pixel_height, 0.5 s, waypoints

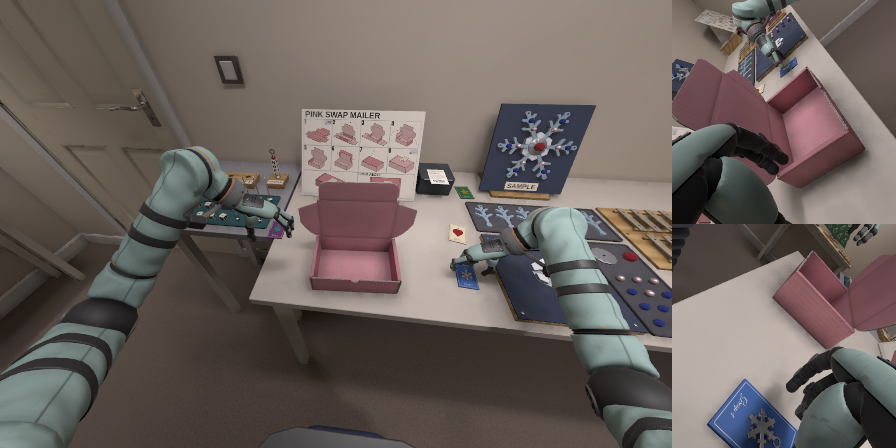R 336 509 325, 0 100 0, -98 0 21, 40, tips 13 3 98, 13 75 98, 5 36 62. L -157 382 348, 0 100 0, -98 0 -20, 68, tips 12 1 104, 18 -79 105, 3 -79 105. Base. Camera 534, -1 71 71, 100 2 0

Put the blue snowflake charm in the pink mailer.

R465276002500500500499t500500500i500500500m500500500 L270234151t500499500i500501500m500501500 B500500500
